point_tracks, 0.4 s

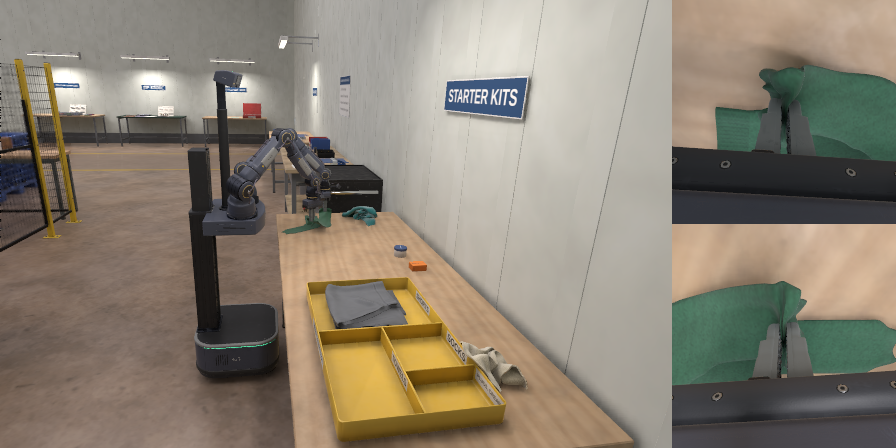R -139 -29 2415, -3 95 30, -70 20 -69, 5. L -70 -92 2626, -2 95 30, 20 29 -93, 5. Base. Camera 1594, 2 -95 -30
0: (311.2, 197.9, 2.379)
1: (312.6, 217.6, 2.424)
2: (309.4, 218.5, 2.407)
10: (324.2, 189.7, 2.591)
11: (324.2, 208.9, 2.614)
12: (323.5, 207.9, 2.638)
base: (0.000, 0.000, 0.000)

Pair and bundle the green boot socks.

0: (302.9, 197.6, 2.379)
1: (304.2, 217.4, 2.422)
2: (301.6, 218.1, 2.409)
10: (317.9, 189.5, 2.588)
11: (318.0, 208.7, 2.611)
12: (317.4, 207.6, 2.636)
